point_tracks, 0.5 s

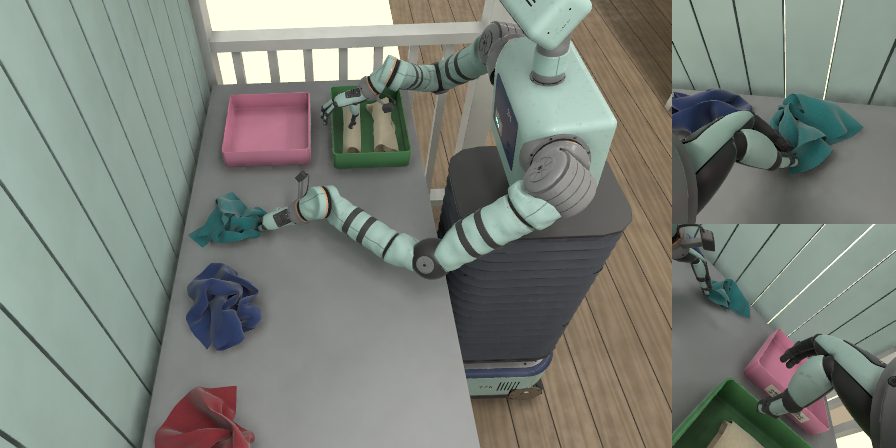R 7 -276 1453, -24 63 74, -97 -14 -20, 58, tips 13 4 105, 18 74 106, 4 75 106. L -182 -9 1377, -39 5 92, 81 -45 37, 0, tips 12 -31 106, 17 -41 105, 3 -42 106. Base. Camera 1067, -2 -65 -76
0: (349.0, 85.8, 1.364)
1: (351.2, 124.4, 1.460)
2: (323.6, 119.3, 1.445)
3: (0.013, 0.004, 0.105)
4: (0.018, 0.074, 0.106)
5: (0.004, 0.075, 0.106)
10: (277.8, 216.5, 1.266)
11: (267.8, 217.6, 1.380)
12: (261.2, 221.1, 1.373)
13: (0.012, -0.031, 0.106)
14: (0.017, -0.041, 0.105)
15: (0.003, -0.042, 0.106)
base: (0.000, 0.000, 0.000)

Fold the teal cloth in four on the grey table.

10: (278.5, 204.7, 1.233)
11: (271.2, 210.5, 1.349)
12: (264.1, 213.8, 1.342)
13: (0.013, -0.042, 0.103)
14: (0.017, -0.035, 0.103)
15: (0.003, -0.038, 0.104)
